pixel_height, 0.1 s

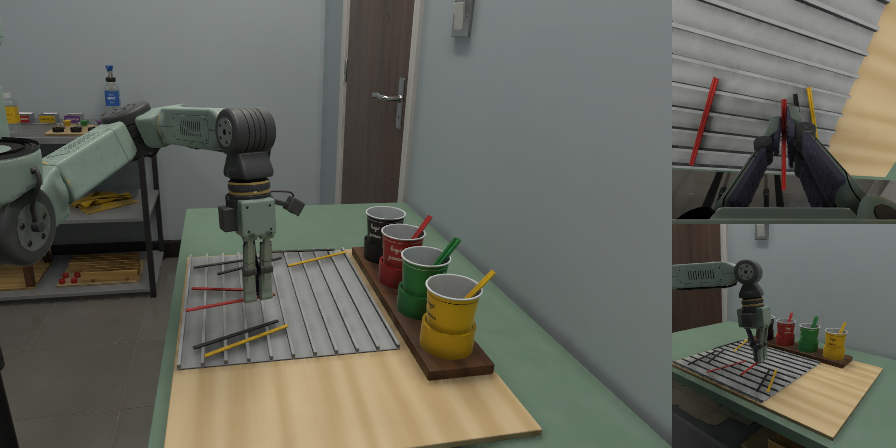R -111 382 727, 7 99 -14, 43 -16 -89, 6. Base. Camera 455, 1 35 94, 100 -4 0

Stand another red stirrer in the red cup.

R265280082503500496502 B500500500
